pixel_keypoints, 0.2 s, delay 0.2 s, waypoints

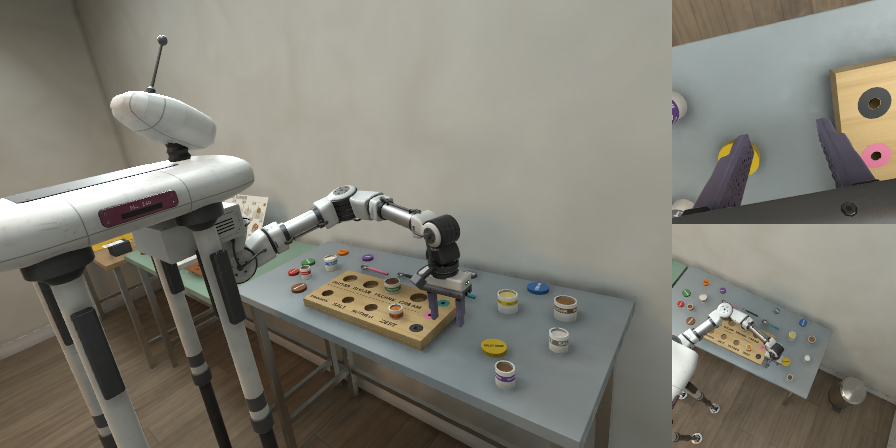R 270 227 932, 15 94 30, -73 -10 68, 56. Base. Camera 649, -16 -94 -31

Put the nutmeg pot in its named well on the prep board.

R626585445645662445614649448 B499500500
